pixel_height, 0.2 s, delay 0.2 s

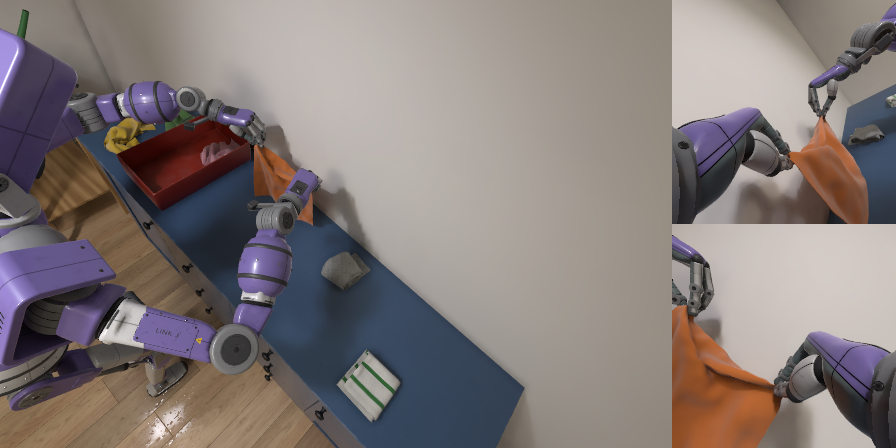R 41 759 614, 27 78 56, 34 -62 70, 0, tips 16 38 125, 21 49 125, 4 47 126, -13 47 122. L -116 758 758, 62 78 -14, -76 63 17, 0, tips 15 -42 124, 21 -54 126, 3 -48 124, -12 -47 121. Base. Camera 1000, 14 83 53, 99 -16 0

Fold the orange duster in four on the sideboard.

R304191218497507501500t504537481i497478489m501490493r500500500 L255148218501520503500t504466481i498524488m502507496r500500500
